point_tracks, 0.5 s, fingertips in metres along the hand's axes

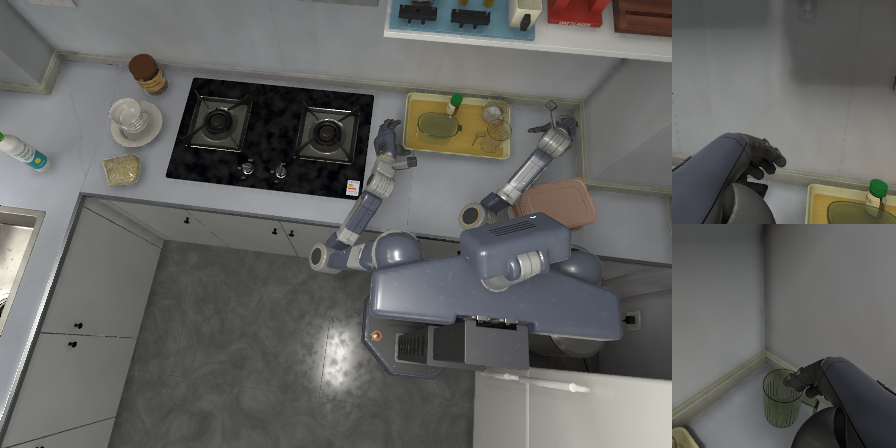R 708 -327 1342, -8 -26 96, 97 -26 1, 96, tips 15 -13 123, 21 102 125, 4 107 125, -13 107 122, -28 104 102. L 214 -280 1304, 57 -28 77, 37 93 7, 85, tips 15 3 124, 21 -96 125, 4 -97 125, -12 -98 122, -27 -96 107. Base. Camera 1422, -3 -30 -95
0: (570.8, 126.0, 1.226)
1: (530.9, 129.4, 1.341)
2: (564.5, 120.4, 1.342)
3 thumb: (0.015, -0.013, 0.123)
4 index: (0.021, 0.102, 0.125)
5 middle: (0.004, 0.107, 0.125)
6 ring: (-0.013, 0.107, 0.122)
7 little: (-0.028, 0.104, 0.102)
10: (383.6, 141.3, 1.212)
11: (407.1, 151.7, 1.308)
12: (395.5, 121.3, 1.301)
13 thumb: (0.015, 0.003, 0.124)
14 index: (0.021, -0.096, 0.125)
15 middle: (0.004, -0.097, 0.125)
16 ring: (-0.012, -0.098, 0.122)
17 little: (-0.027, -0.096, 0.107)
base: (0.000, 0.000, 0.000)

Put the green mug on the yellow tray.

0: (583.7, 122.4, 1.279)
1: (544.6, 126.0, 1.394)
2: (577.2, 118.1, 1.394)
4 index: (0.021, 0.105, 0.124)
10: (383.6, 141.2, 1.212)
11: (407.1, 151.6, 1.308)
12: (395.5, 121.3, 1.301)
14 index: (0.021, -0.096, 0.126)
15 middle: (0.003, -0.097, 0.125)
17 little: (-0.028, -0.097, 0.106)
